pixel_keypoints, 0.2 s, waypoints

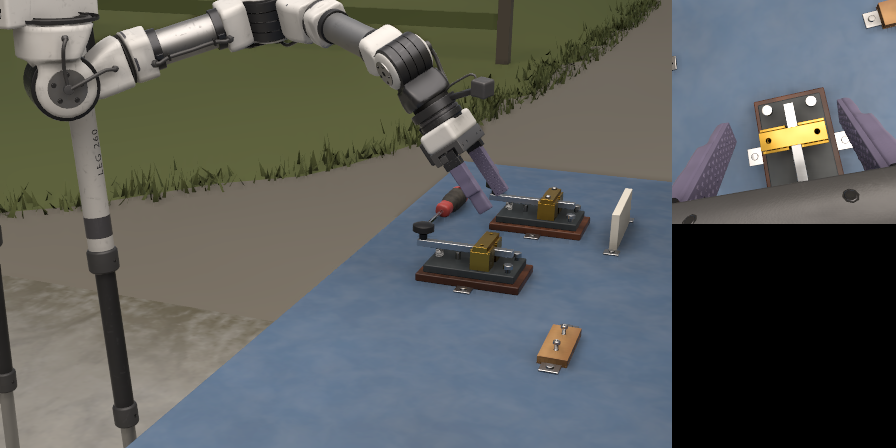R 217 -42 1417, 55 84 4, -38 29 -88, 84. Base. Camera 1375, 0 -95 -31

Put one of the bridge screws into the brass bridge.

R606350500661443500644472500 B560500500
